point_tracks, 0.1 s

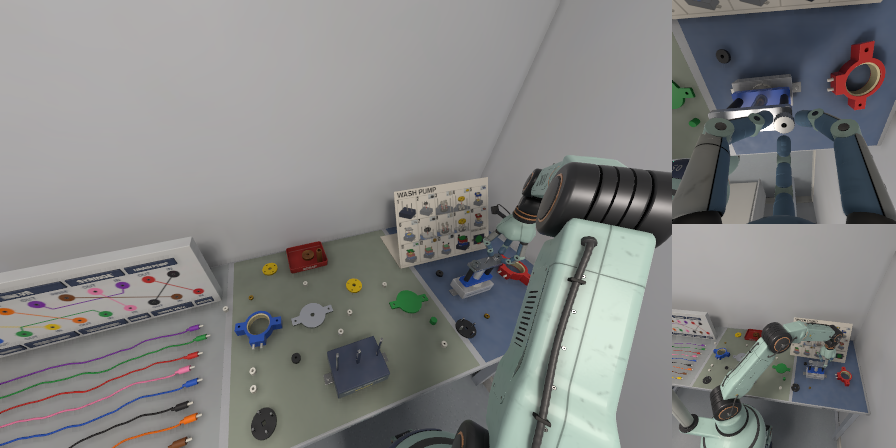R 529 98 725, 0 78 63, 95 19 -24, 29, tips 0 -23 146, 20 12 147, -20 11 147. Base. Camera 700, 0 -77 -64
0: (517.7, 224.8, 0.649)
1: (490.1, 251.7, 0.730)
2: (507.3, 255.1, 0.719)
3: (0.000, -0.023, 0.146)
4: (0.020, 0.012, 0.147)
5: (-0.020, 0.011, 0.147)
base: (0.000, 0.000, 0.000)

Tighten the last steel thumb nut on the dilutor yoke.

0: (517.7, 224.8, 0.649)
1: (491.8, 254.4, 0.721)
2: (505.4, 252.4, 0.728)
3: (0.000, -0.022, 0.146)
5: (-0.019, 0.011, 0.146)
